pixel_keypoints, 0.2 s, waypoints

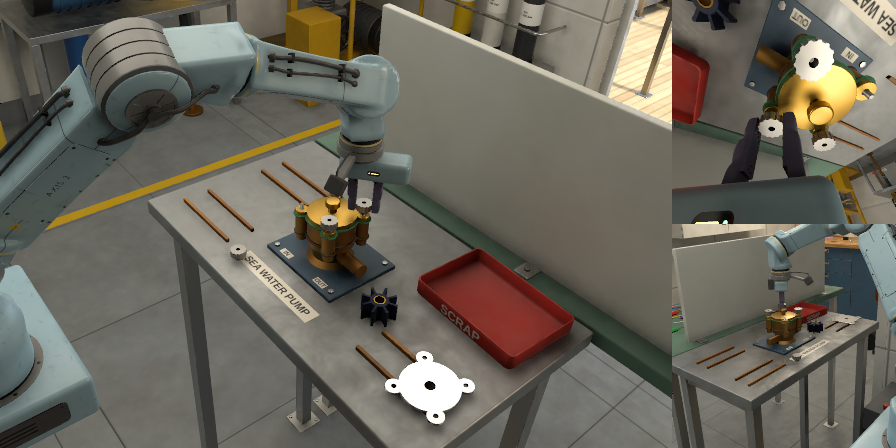R 32 -35 1040, -4 80 60, -98 -14 12, 25. Base. Camera 717, 4 -80 -60

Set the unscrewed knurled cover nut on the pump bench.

R526369492529464503512475481 B500500500
